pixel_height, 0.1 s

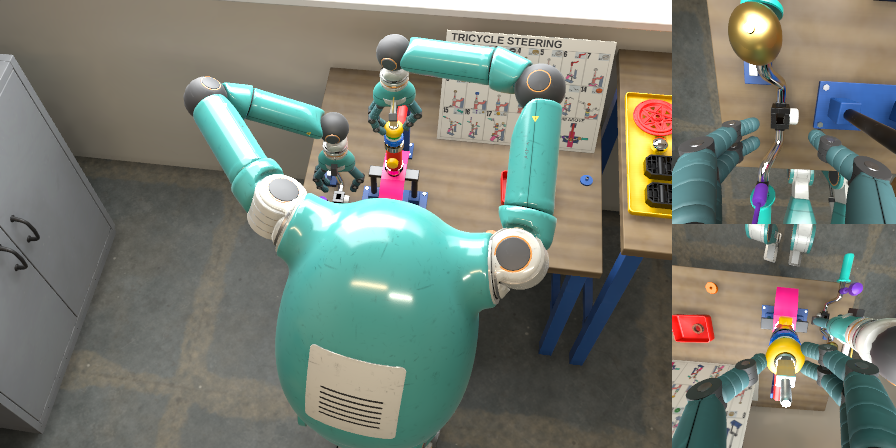R 40 1379 1100, 0 100 0, -100 0 2, 35, tips 0 -26 145, 12 26 147, -12 25 146. L -100 1620 1105, 0 100 0, 99 0 -17, 53, tips 0 36 146, 12 -35 147, -12 -34 147. Base. Camera 1704, -6 85 52, 100 7 0

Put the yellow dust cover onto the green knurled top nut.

R393125325500500500485t500504499i500496499m500496499 L339186077500500500501t500500500i500500500m500500500 B500500500
